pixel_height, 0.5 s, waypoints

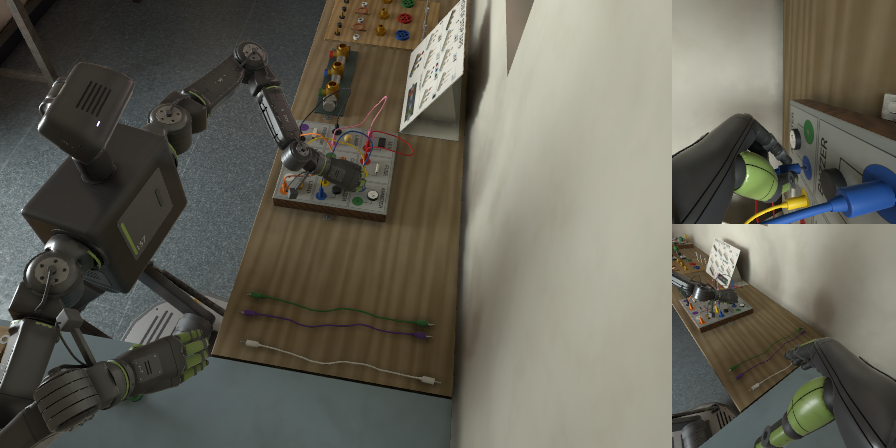R -271 869 362, -17 87 47, 94 -1 35, 96, tips 15 -12 123, 21 106 124, 4 106 125, -13 107 122, -28 104 102. L 94 1175 996, 50 69 52, -77 8 63, 1, tips 15 -35 125, 16 -57 126, 7 -45 63, -10 -43 57, -22 -41 52. Base. Camera 1247, 2 81 59, 100 -2 0

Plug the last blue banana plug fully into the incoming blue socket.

R164347378t500500500i500500500 L358182068508500509499t503485496i502514494m500500500r500500499l500500500 B500500500
